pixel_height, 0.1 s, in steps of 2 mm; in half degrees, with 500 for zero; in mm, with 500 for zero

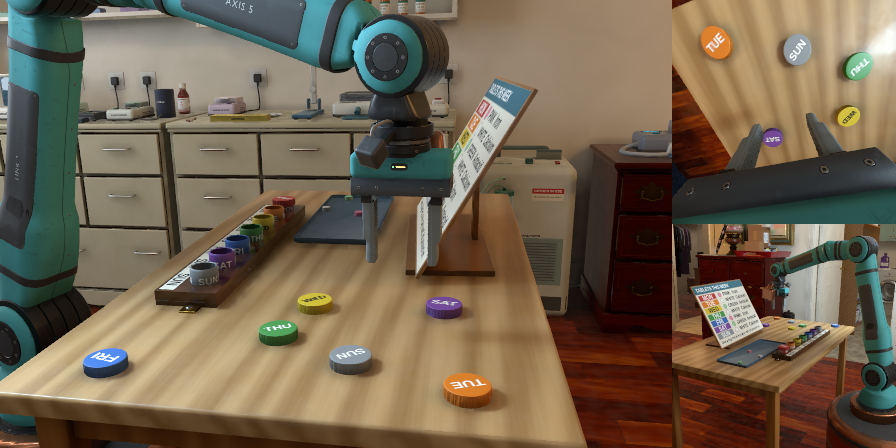R 72 227 699, 0 100 1, -97 0 24, 60. Camera 1091, -1 26 96, 100 3 0

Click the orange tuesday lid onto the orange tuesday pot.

R430281427499500500500
